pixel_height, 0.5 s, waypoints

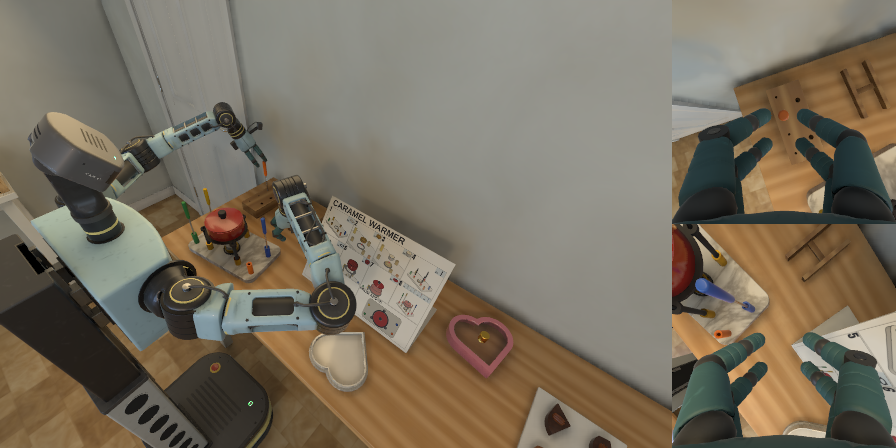R -114 673 687, -7 94 32, 97 -1 25, 38, tips 19 -27 131, 19 27 131, -19 27 131, -19 -27 131. L -285 666 1088, 37 90 22, 50 0 -87, 26, tips 18 21 131, 19 -21 131, -19 -21 131, -19 21 131. Base. Camera 874, 2 68 73, 100 -4 0

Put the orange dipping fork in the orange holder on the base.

R290230201500500500499t500500500i500500500m500500500r500500500 L260172141500500500499i500500500m500500500r500500500 B500500500
